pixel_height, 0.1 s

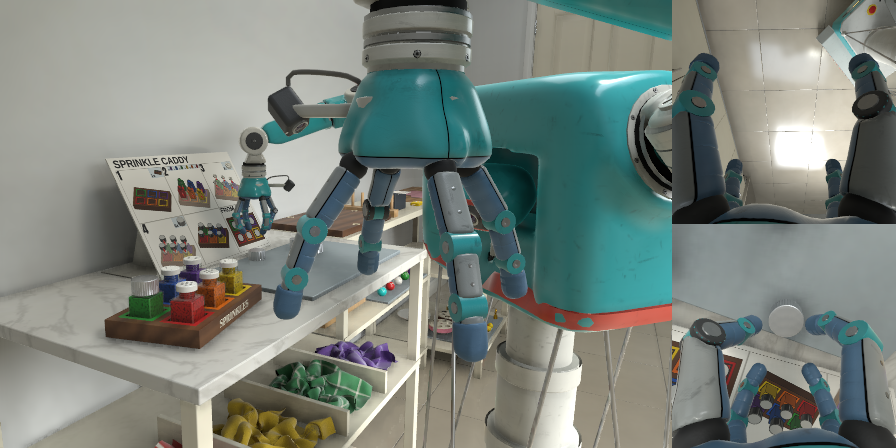R -198 245 1258, 1 100 0, -78 1 -63, 54, tips 0 -34 123, 33 0 124, 0 34 124, -33 0 123. L 44 95 297, 0 100 0, -27 0 96, 126, tips 0 73 123, 73 0 123, 0 -73 123, -73 0 123. Base. Camera 335, 0 18 98, 100 -1 0

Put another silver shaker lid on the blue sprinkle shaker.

R255238061500500500499t500500500i500500500m500500500r500500500 L407289240 B500500500
